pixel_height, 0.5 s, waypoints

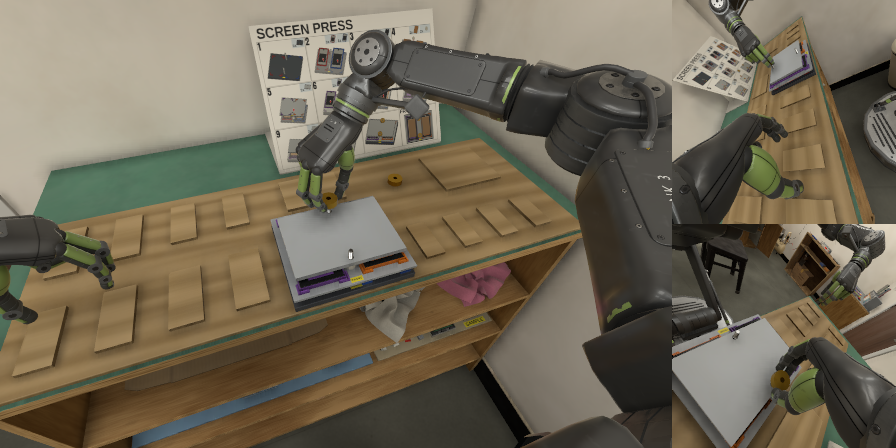R -11 376 426, 1 100 -1, -78 0 -63, 24, tips 15 28 124, 24 67 125, 7 67 125, -10 42 57, -22 41 52. L -338 360 224, 0 100 0, -77 0 -64, 70, tips 15 -5 125, 24 -89 125, 6 -90 125, -10 -40 66, -22 -39 59. Base. Head -19 46. Camera 466, 0 72 69, 100 0 0

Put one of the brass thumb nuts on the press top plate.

R329198087500500500485t501518495i499491498m500491497r500500500l500500500 L066294106t500500500i500500500m500500500r500500500l500500500 B500500500
